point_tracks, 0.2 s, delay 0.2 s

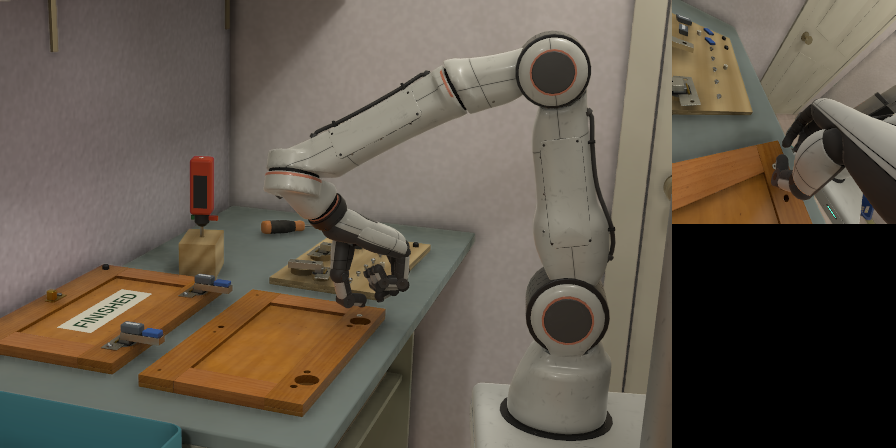R 61 138 1615, 6 95 31, 90 -19 40, 5, tips 24 47 155, 26 86 157, 9 61 106, -14 57 94, -30 55 85. Camera 1391, 3 -96 -26
0: (367.6, 237.4, 1.578)
1: (364.3, 306.1, 1.610)
2: (377.4, 302.8, 1.620)
3: (0.024, 0.047, 0.155)
4: (0.026, 0.086, 0.157)
5: (0.009, 0.061, 0.106)
6: (-0.014, 0.057, 0.094)
7: (-0.030, 0.055, 0.085)

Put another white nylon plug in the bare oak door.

0: (371.0, 230.7, 1.600)
1: (366.1, 298.8, 1.631)
2: (378.8, 295.9, 1.641)
4: (0.025, 0.086, 0.157)
6: (-0.014, 0.056, 0.093)
7: (-0.030, 0.056, 0.085)
